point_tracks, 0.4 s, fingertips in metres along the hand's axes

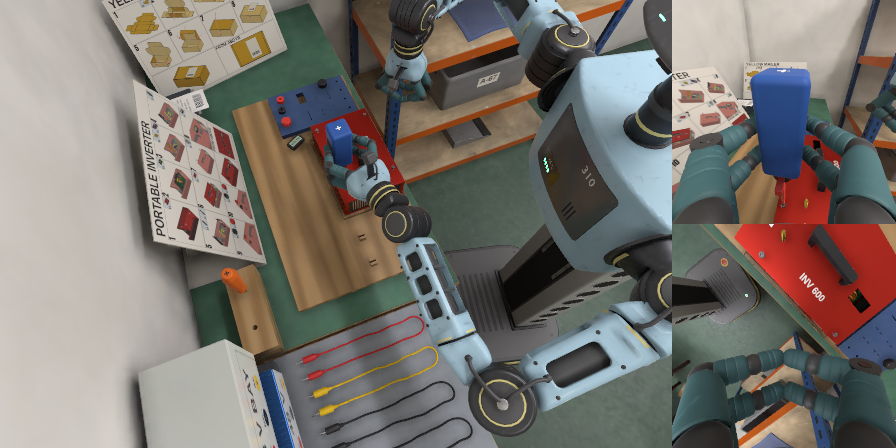R 155 -296 926, 6 44 90, -91 -35 23, 0, tips 19 -7 108, 19 7 109, -19 7 109, -19 -6 109. L 10 -151 810, -52 -69 51, 84 -50 19, 36, tips 19 26 130, 19 -26 130, -19 -27 131, -19 25 130. Base. Camera 896, -6 -43 -90
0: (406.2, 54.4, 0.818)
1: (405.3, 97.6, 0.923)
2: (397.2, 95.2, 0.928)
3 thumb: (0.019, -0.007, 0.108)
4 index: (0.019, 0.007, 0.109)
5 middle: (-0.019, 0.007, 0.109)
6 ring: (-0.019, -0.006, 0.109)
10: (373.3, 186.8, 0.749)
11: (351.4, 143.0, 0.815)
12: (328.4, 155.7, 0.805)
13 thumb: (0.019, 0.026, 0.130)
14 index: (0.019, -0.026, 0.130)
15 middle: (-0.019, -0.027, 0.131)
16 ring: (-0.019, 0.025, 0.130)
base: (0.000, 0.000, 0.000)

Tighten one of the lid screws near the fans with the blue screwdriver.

0: (405.9, 54.4, 0.818)
1: (405.0, 97.5, 0.924)
2: (396.9, 95.2, 0.928)
3 thumb: (0.019, -0.005, 0.108)
4 index: (0.019, 0.005, 0.108)
5 middle: (-0.019, 0.005, 0.108)
6 ring: (-0.019, -0.005, 0.108)
10: (372.9, 188.3, 0.754)
11: (348.1, 146.7, 0.820)
12: (331.4, 156.1, 0.813)
13 thumb: (0.019, 0.000, 0.120)
14 index: (0.019, 0.013, 0.110)
15 middle: (-0.019, 0.015, 0.109)
16 ring: (-0.019, -0.014, 0.110)
